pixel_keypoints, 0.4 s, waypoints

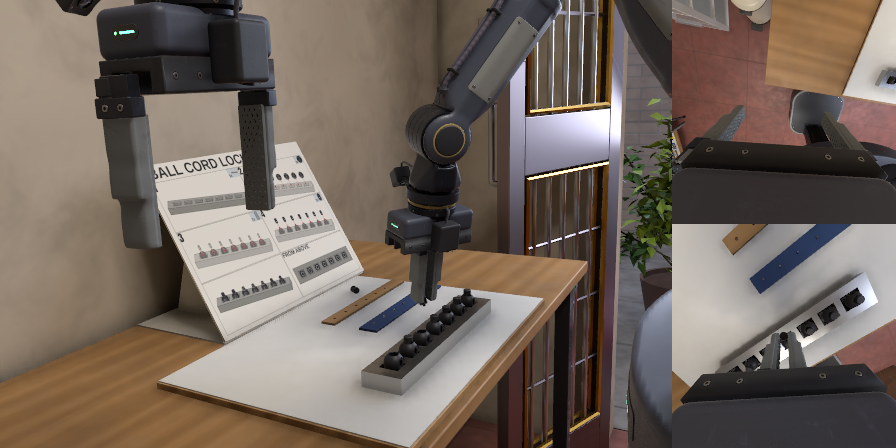R 123 94 917, -3 94 34, 87 -14 47, 11. L -83 -10 424, 5 98 20, 45 -20 87, 110. Camera 369, -5 -98 -20

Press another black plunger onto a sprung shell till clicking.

R611497447580611472594605473 L354186501427451501300506501
